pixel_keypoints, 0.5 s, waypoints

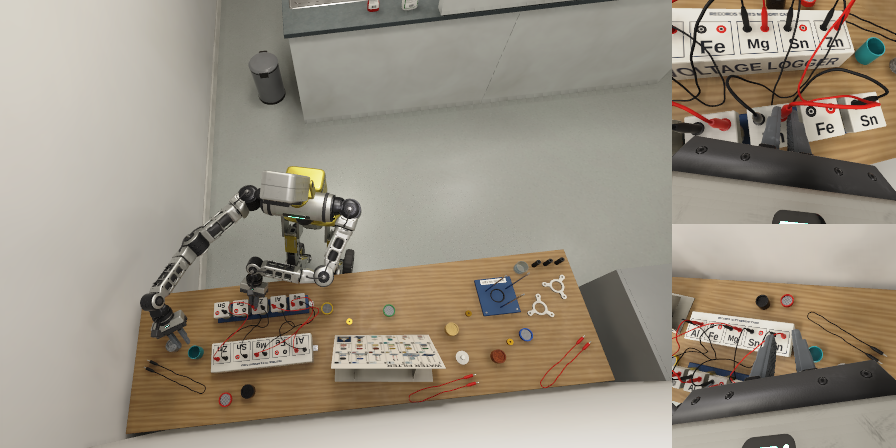R -578 448 1349, 32 84 44, -90 42 -13, 23. L -363 358 1577, -12 89 45, -97 -21 15, 10. Base. Camera 2467, -5 -42 -91

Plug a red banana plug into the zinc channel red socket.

R330641500353671500342679500 L418587504416619504420620505 B500500500
